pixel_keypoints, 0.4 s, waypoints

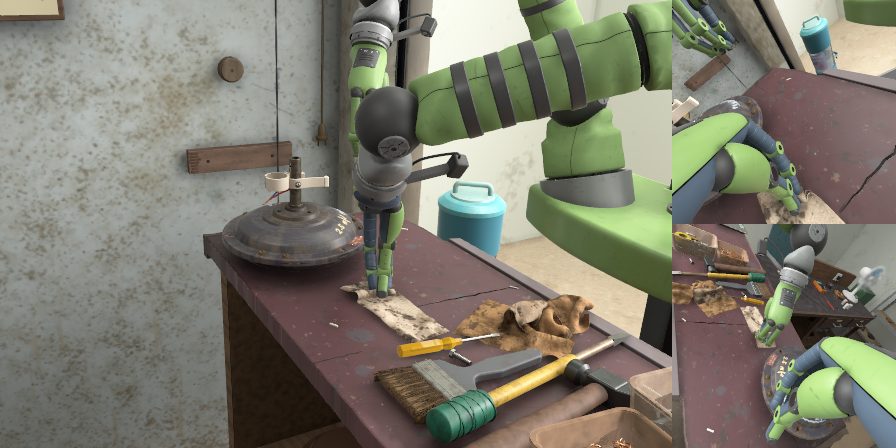R 53 -119 1085, 1 90 44, -31 43 -85, 15, tips 15 26 146, 23 56 144, 6 56 144. L 59 78 917, 0 96 27, 12 27 -95, 0, tips 15 -31 146, 23 -45 144, 6 -44 144. Camera 430, 2 -93 -37

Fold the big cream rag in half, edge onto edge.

R532271499535378501529391498t500500500i500500500m500500500 L546454500546596489540579511t500508500i500486500m500485499
